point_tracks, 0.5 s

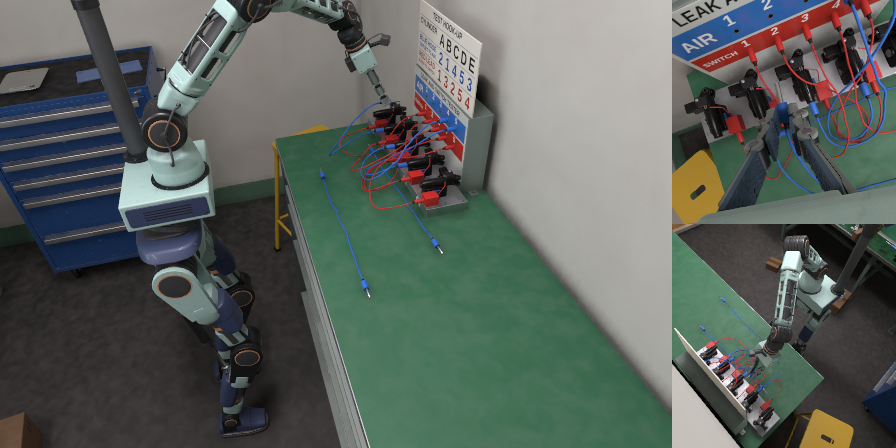R 147 -388 1541, 47 65 60, 13 62 -77, 14. Base. Camera 1772, -6 -77 -64
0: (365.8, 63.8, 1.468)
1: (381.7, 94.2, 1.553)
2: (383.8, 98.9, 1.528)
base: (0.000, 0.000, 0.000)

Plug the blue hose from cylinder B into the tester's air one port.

0: (390.6, 62.7, 1.505)
1: (404.9, 92.2, 1.590)
2: (407.1, 94.9, 1.574)
